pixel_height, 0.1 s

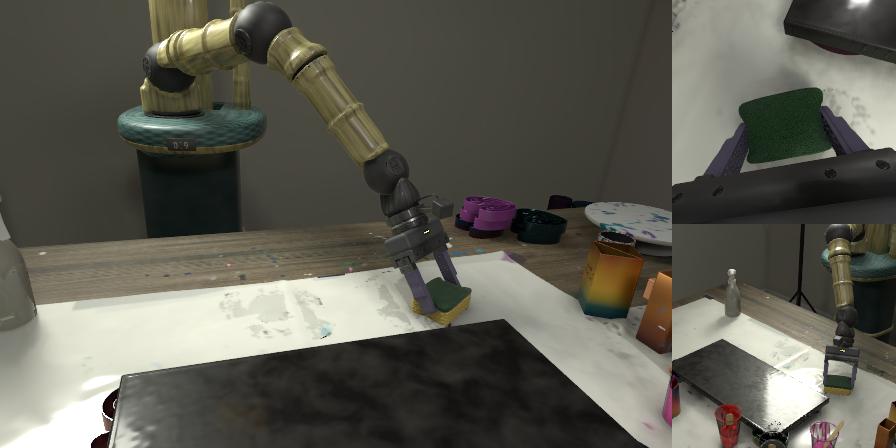R 189 380 640, 44 81 -39, -65 -1 -76, 79. Camera 402, 2 38 93, 100 -4 0

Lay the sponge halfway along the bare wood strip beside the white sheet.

R434288019500500500499
